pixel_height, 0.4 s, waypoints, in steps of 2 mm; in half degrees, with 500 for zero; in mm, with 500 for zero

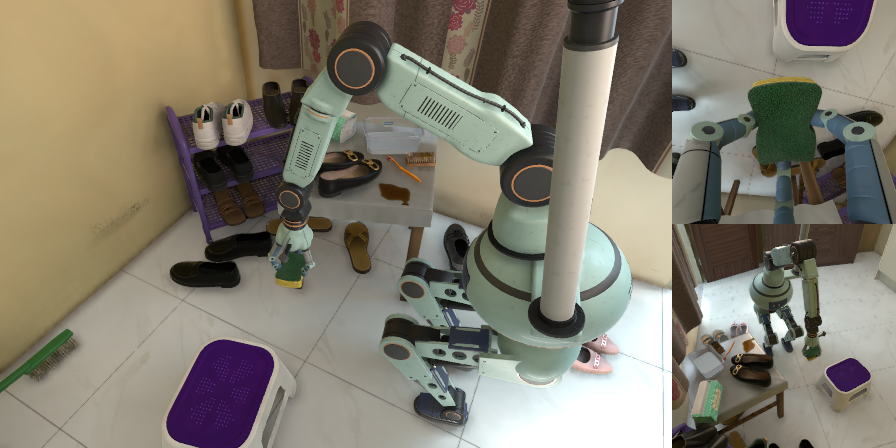R -106 896 788, -7 100 -2, -73 -4 68, 58, tips 0 -36 147, 33 19 148, -32 19 148. Camera 1348, 0 69 73, 100 -1 0

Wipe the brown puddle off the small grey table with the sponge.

R321228253500500499485t500504499i493496498m506496498
